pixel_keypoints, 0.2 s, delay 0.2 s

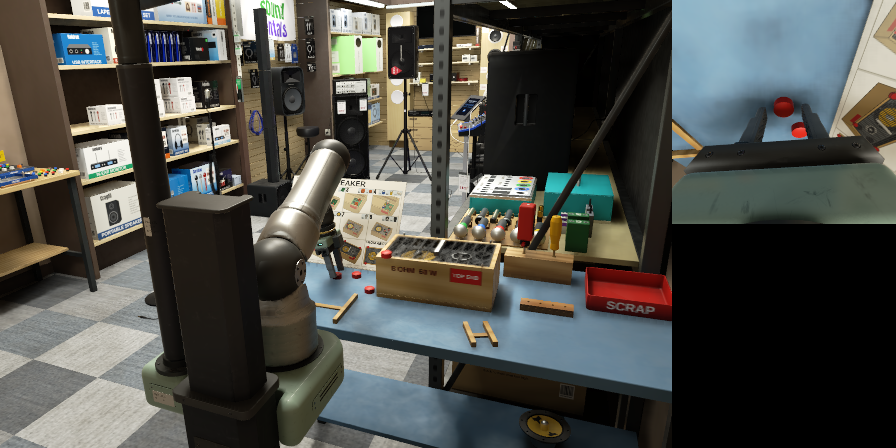R 2 146 1603, 26 94 20, 40 -30 87, 50. Base. Camera 655, -4 -95 -31

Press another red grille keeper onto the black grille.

R490517501495577501504564501 B500500500
